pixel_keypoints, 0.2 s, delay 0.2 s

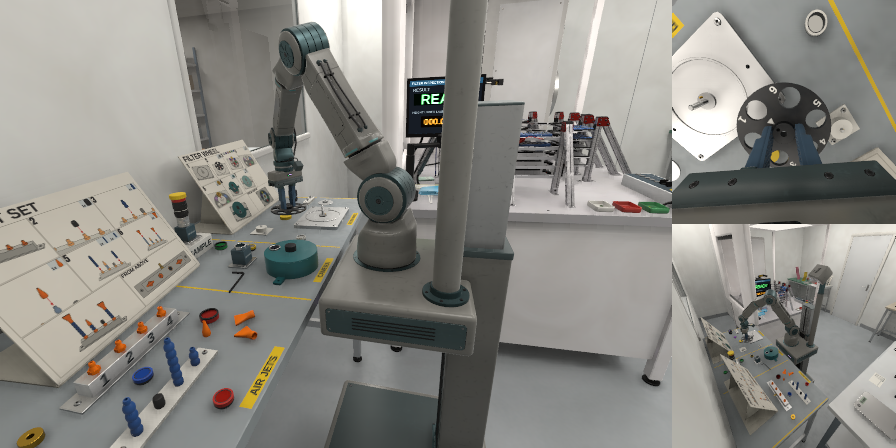R -165 -68 1160, 5 93 35, -71 28 -64, 28. Base. Camera 420, -5 -93 -35

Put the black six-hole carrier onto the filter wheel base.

R475409532480458522475460540 B500500500
